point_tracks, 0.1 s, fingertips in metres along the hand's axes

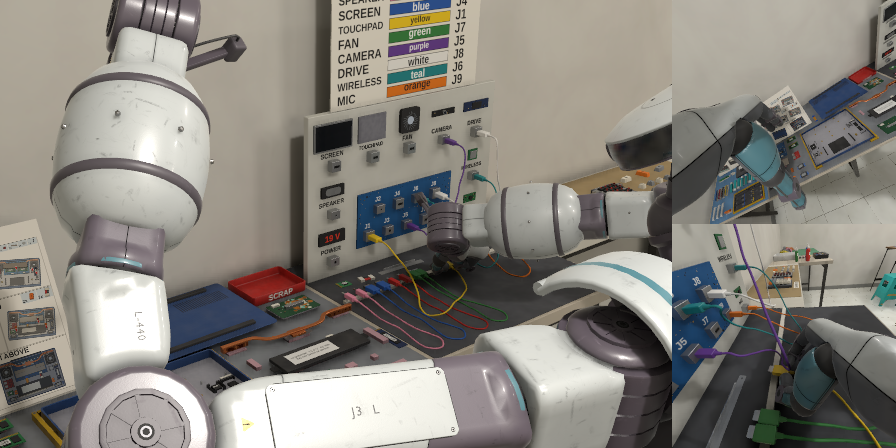R 246 100 2098, -30 57 77, 89 -14 44, 2, tips 24 43 132, 27 74 135, 9 56 79. L -247 -40 1167, -1 93 38, 63 30 -72, 119, tips 21 14 152, 30 -130 154, 6 -130 154. Base. Camera 887, 1 -93 -38
0: (469.7, 238.3, 2.006)
1: (443.4, 269.5, 2.093)
2: (451.7, 267.9, 2.103)
3 thumb: (0.024, 0.043, 0.132)
4 index: (0.027, 0.074, 0.135)
5 middle: (0.009, 0.056, 0.079)
10: (125.2, 93.5, 1.122)
11: (160.3, 206.3, 1.117)
12: (106.1, 174.7, 1.217)
13 thumb: (0.021, 0.014, 0.152)
14 index: (0.030, -0.130, 0.154)
15 middle: (0.006, -0.130, 0.154)
base: (0.000, 0.000, 0.000)

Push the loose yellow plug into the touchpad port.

0: (478.8, 241.1, 1.987)
1: (452.2, 272.5, 2.075)
2: (459.9, 271.0, 2.084)
3 thumb: (0.026, 0.053, 0.127)
4 index: (0.028, 0.064, 0.129)
5 middle: (0.009, 0.056, 0.078)
10: (125.6, 93.4, 1.122)
11: (160.5, 206.2, 1.117)
12: (106.3, 174.5, 1.217)
